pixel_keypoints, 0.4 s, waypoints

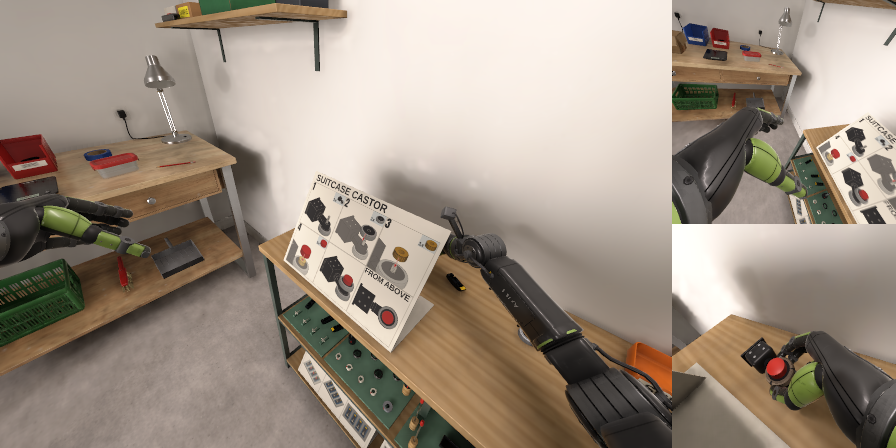R 234 69 764, -64 37 68, 51 -46 73, 38, tips 15 21 124, 25 77 125, 6 69 124, -10 43 56, -22 42 51. L -299 11 382, 55 25 80, 69 41 -60, 96, tips 15 12 123, 21 -106 124, 4 -106 125, -13 -107 122, -28 -104 102. Base. Camera 574, 0 -83 -56

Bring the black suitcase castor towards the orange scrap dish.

R623518496579539498583527485t505534488i496476495m500490497r500500500l501499500 L166473500304538500287487500 B500500500
